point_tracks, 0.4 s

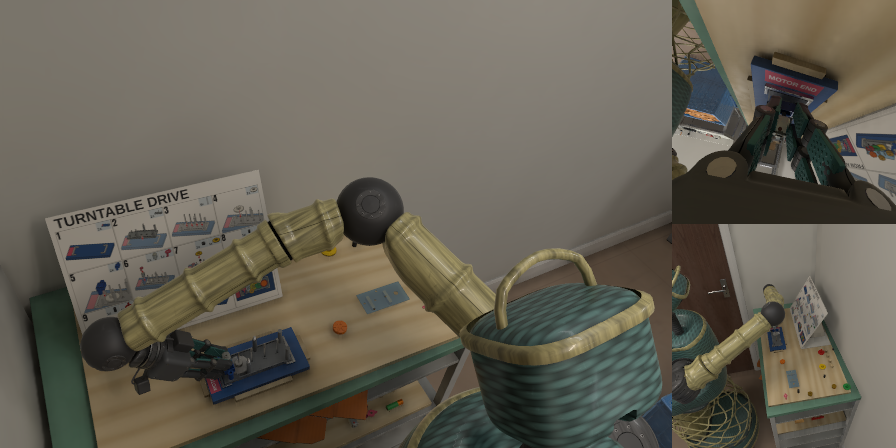R -235 269 1083, 59 31 74, -41 -68 61, 19. Camera 1059, 8 -70 -71
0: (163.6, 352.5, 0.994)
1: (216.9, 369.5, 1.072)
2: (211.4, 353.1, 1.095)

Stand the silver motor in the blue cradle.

0: (164.2, 355.2, 1.001)
1: (216.5, 370.4, 1.081)
2: (212.2, 357.2, 1.100)
